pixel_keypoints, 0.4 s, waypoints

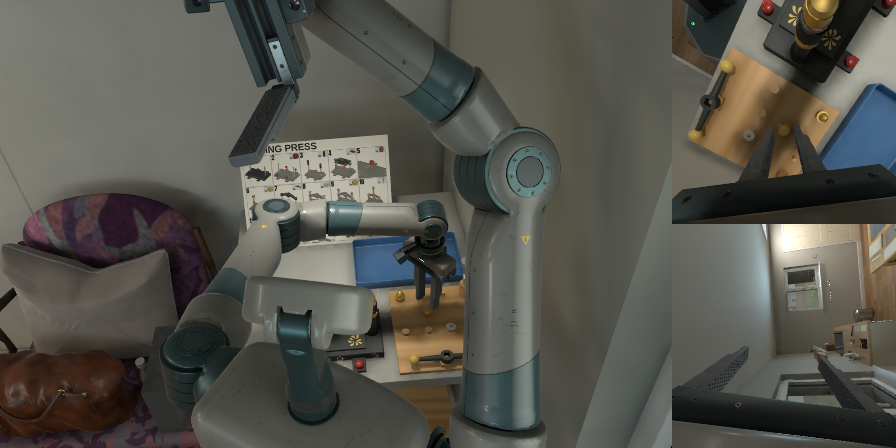R -89 -111 464, -16 60 -79, 29 79 54, 128. L 226 186 1575, 7 75 65, -65 -46 60, 36. Base. Camera 2119, -7 -75 -66

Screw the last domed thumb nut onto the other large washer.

R418188500 L591574515581614514599632515 B500500500
